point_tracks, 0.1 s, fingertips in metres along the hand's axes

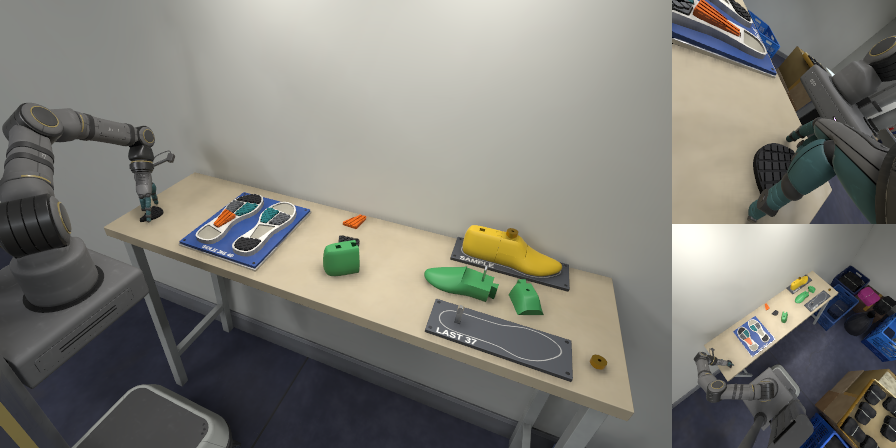R -554 -41 1194, -1 82 57, 14 57 -81, 61, tips 12 -11 103, 13 89 104, 6 37 62. Base. Camera 662, 1 -82 -57
0: (140.7, 173.8, 1.125)
1: (154.5, 202.2, 1.227)
2: (148.3, 216.7, 1.161)
3 thumb: (0.012, -0.011, 0.103)
4 index: (0.013, 0.089, 0.104)
5 middle: (0.006, 0.037, 0.062)
base: (0.000, 0.000, 0.000)

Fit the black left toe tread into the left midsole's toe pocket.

0: (140.8, 174.1, 1.125)
1: (154.4, 202.9, 1.225)
2: (148.6, 216.5, 1.163)
3 thumb: (0.012, -0.005, 0.104)
4 index: (0.013, 0.083, 0.105)
